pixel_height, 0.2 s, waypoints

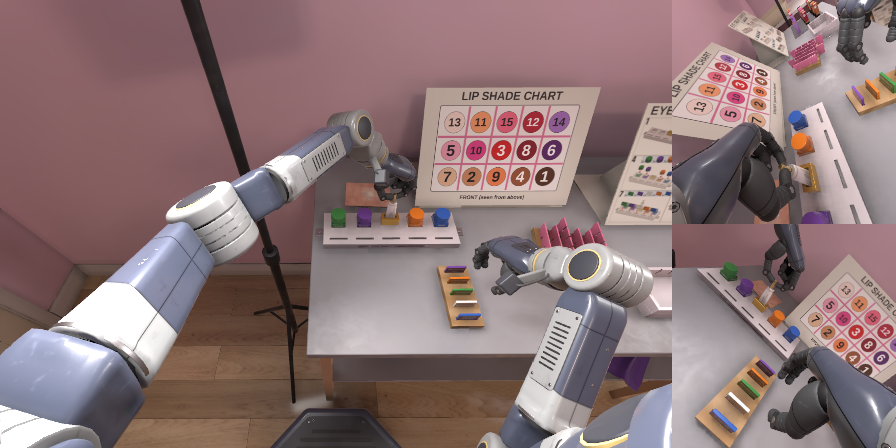R 309 565 296, 0 100 -1, -19 1 98, 43, tips 14 18 124, 23 76 125, 7 76 126, -10 40 66, -21 39 60. L 139 559 501, 0 100 -2, -96 0 -28, 0, tips 18 -36 106, 19 -55 108, 6 -44 63, -10 -41 57, -21 -41 52. Base. Head 0 53. Camera 662, 0 80 60, 100 0 0

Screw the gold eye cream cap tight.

R488275097500500500501t499500500m500500500r500500499l500500500 L393197103500496500501t500501500i500499500m500501501r500501501l501501501 B500500500
